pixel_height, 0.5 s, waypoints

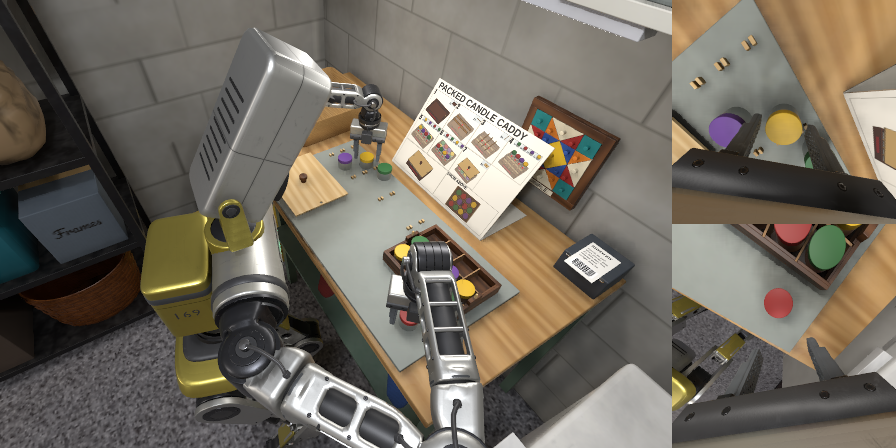R 150 699 363, 0 100 0, 97 0 -23, 62. L 99 764 998, 0 100 0, 97 0 -23, 61. Base. Camera 818, 0 74 67, 100 1 0

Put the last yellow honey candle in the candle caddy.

R411316123500500500500 L366152064500500500475 B500500500
